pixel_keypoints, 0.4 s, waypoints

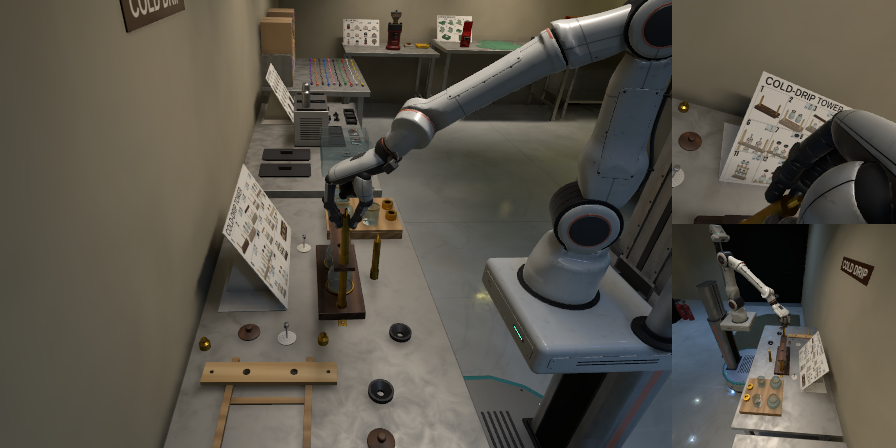R 26 -8 1028, -3 85 53, -92 -24 32, 10, tips 21 52 176, 34 82 177, 7 84 178, -14 61 80, -31 60 72. Base. Camera 840, 3 -85 -53

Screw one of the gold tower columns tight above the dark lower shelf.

R512427499513495499506491500t503531487i497485494m500483492r500500500l501499500 B500500500
